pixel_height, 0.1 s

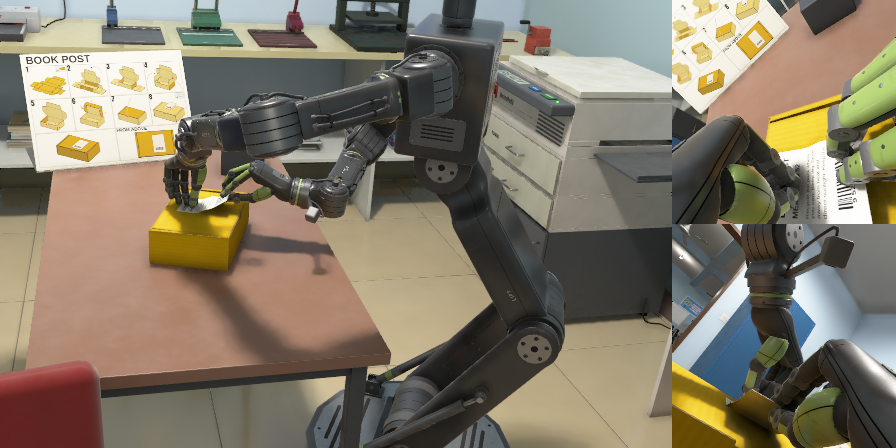R -181 654 1590, -87 49 6, -49 -87 3, 0, tips 15 41 124, 20 51 126, 5 52 124, -12 47 120, -28 49 109. L -256 673 1592, -3 100 5, 37 6 -93, 0, tips 14 -40 123, 21 -47 125, 5 -49 124, -12 -51 122, -28 -53 110. Base. Camera 762, 3 40 91, 100 -8 0

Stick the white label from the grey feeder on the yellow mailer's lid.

R227193110500500499500t501501500i500499500m500499500r500501500 L192202083500500500500t502490497i500501499m500501499r500500500l500500500 B500500500
